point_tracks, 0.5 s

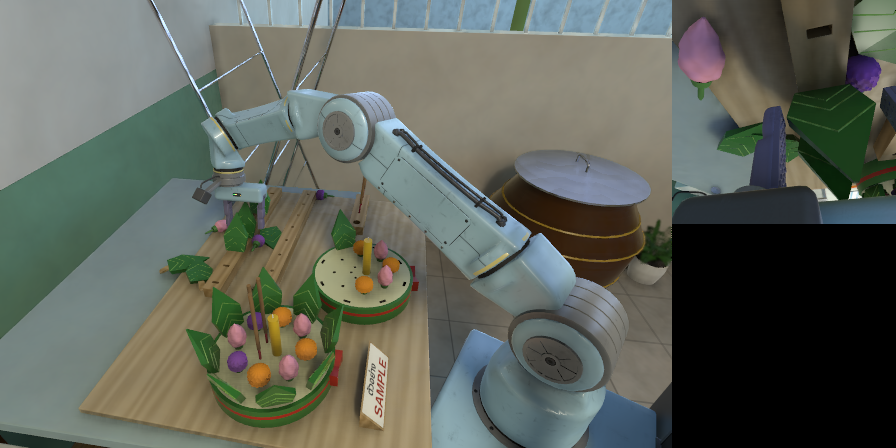R -234 -8 860, -4 92 38, 99 9 -12, 62. Base. Camera 547, 1 -83 -56
0: (227.4, 167.3, 0.815)
1: (213.9, 217.8, 0.866)
2: (248.6, 221.0, 0.855)
base: (0.000, 0.000, 0.000)

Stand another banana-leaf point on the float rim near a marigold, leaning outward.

0: (229.2, 170.6, 0.817)
1: (215.6, 220.8, 0.868)
2: (250.2, 224.0, 0.857)
